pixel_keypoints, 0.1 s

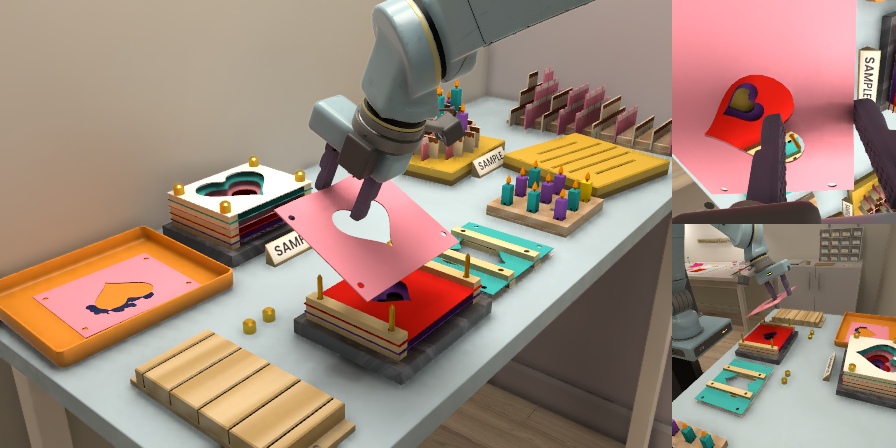R 22 -20 756, -28 73 62, -71 -59 38, 41. Base. Camera 1264, -2 -91 -42

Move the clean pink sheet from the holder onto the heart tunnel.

R551319541547488525511456527 B500500500
